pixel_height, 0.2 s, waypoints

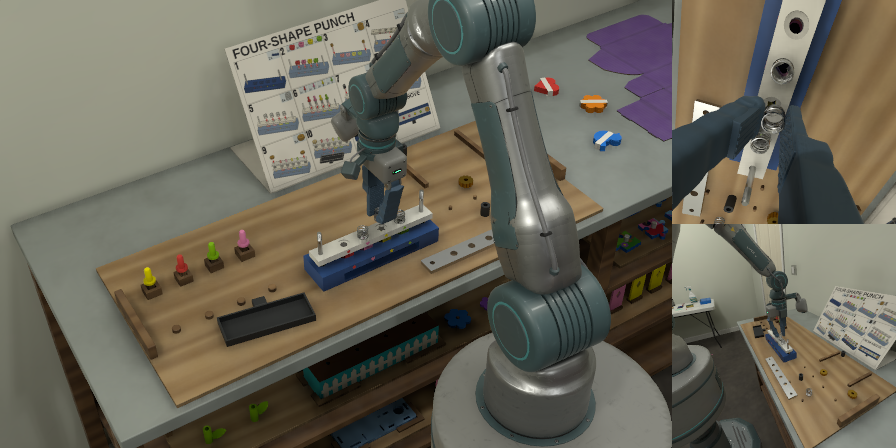R 35 1072 1307, -1 100 1, -53 -2 85, 19. Base. Camera 1174, -2 65 76, 100 4 0

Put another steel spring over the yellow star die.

R377214090499501499481
